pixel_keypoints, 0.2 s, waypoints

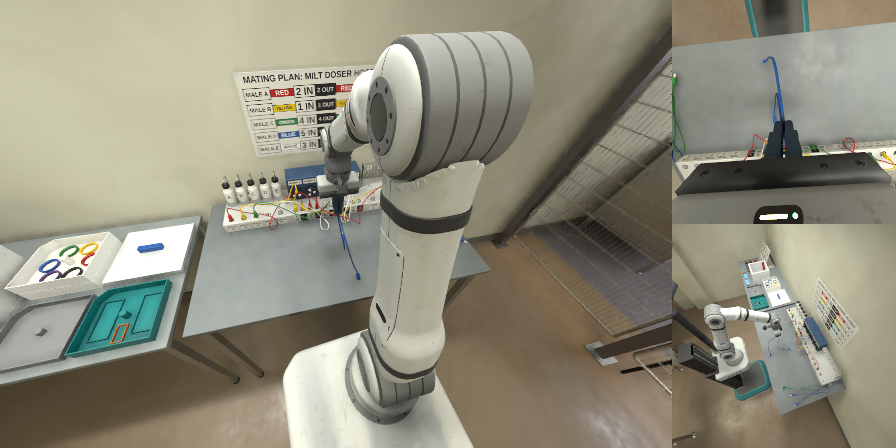R 6 -44 694, 1 68 73, -98 16 -14, 3. Base. Head -17 47. Camera 747, 0 -68 -73

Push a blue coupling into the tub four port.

R487454551490497544486497546 B500500500 E500499
